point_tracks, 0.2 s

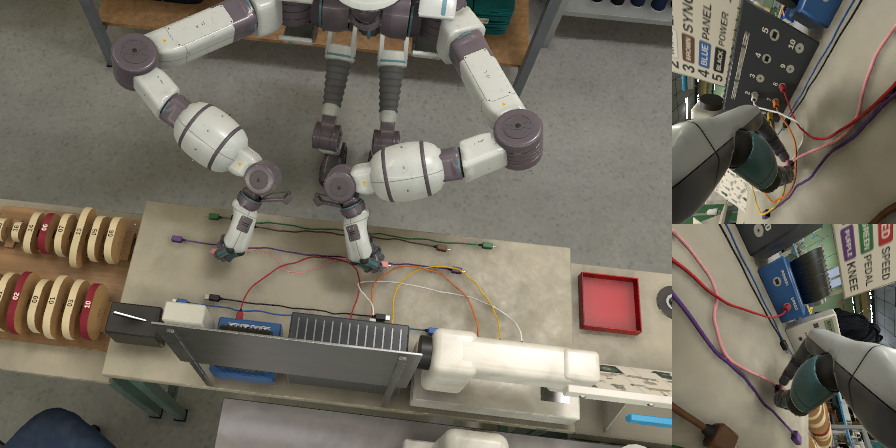R -310 70 1865, -59 37 72, -10 85 -52, 3, tips 21 41 154, 24 73 155, 9 55 83. L 114 101 1837, 56 45 70, 5 -86 51, 2, tips 21 -41 154, 24 -72 155, 9 -55 79. Base. Camera 1757, 1 -42 -91
0: (242.1, 233.0, 1.779)
1: (220.9, 245.3, 1.871)
2: (219.4, 252.6, 1.859)
3: (0.021, 0.041, 0.154)
4: (0.024, 0.073, 0.155)
5: (0.009, 0.055, 0.083)
10: (353.3, 241.7, 1.754)
11: (377.8, 257.4, 1.843)
12: (377.6, 264.9, 1.831)
13: (0.021, -0.041, 0.154)
14: (0.024, -0.072, 0.155)
15: (0.009, -0.055, 0.079)
base: (0.000, 0.000, 0.000)

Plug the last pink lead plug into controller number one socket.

0: (243.5, 234.5, 1.788)
1: (222.3, 247.1, 1.879)
2: (221.0, 253.7, 1.868)
3: (0.022, 0.046, 0.152)
4: (0.024, 0.067, 0.153)
5: (0.009, 0.055, 0.084)
10: (353.2, 241.5, 1.754)
11: (377.6, 257.6, 1.842)
12: (377.5, 264.3, 1.832)
13: (0.022, -0.052, 0.151)
14: (0.026, -0.061, 0.152)
